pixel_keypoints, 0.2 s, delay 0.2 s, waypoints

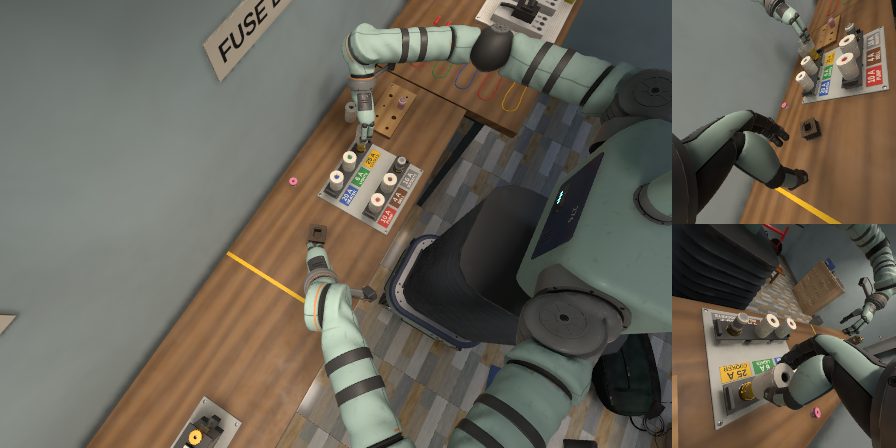R 75 -246 854, -2 30 95, 9 95 -30, 28, tips 13 18 104, 17 59 105, 4 59 105. L -33 94 713, -2 30 96, 33 90 -27, 46, tips 13 -10 104, 18 -69 105, 4 -69 105. Base. Camera 860, 2 -30 -95

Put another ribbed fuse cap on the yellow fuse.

R531329543525362535527379540t502524492i500484495m500491497 L482545500489585499478539501t500500500i500499501m500499500 B500500500
